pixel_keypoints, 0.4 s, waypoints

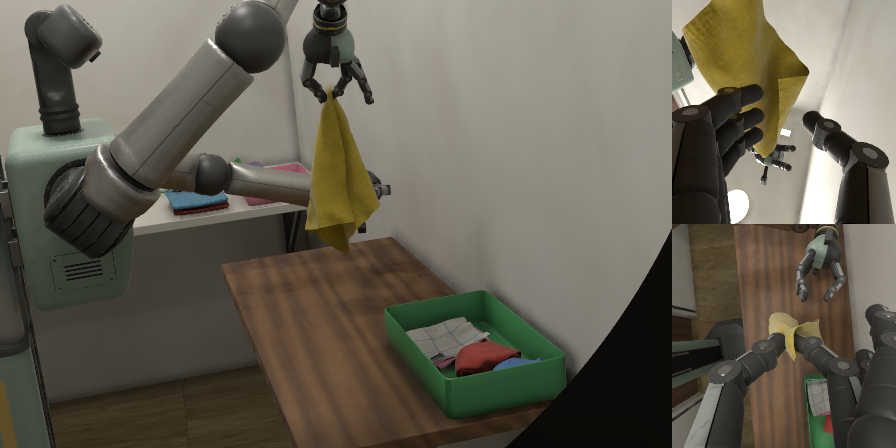R -19 -243 1716, -5 70 71, 98 -12 19, 0, tips 0 -6 146, 23 78 145, 0 8 148, -23 78 145. L 50 -63 1891, -5 11 -99, 100 -8 -6, 35, tips 0 27 145, 23 -27 147, 0 -26 146, -23 -27 147. Base. Camera 686, -9 -96 -27

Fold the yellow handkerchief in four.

R492224500482306500495304500t500510495i500500500m500483492r500500500 L530449494540453493516457494t500498500i500503500m500502500r500502500 B500500500
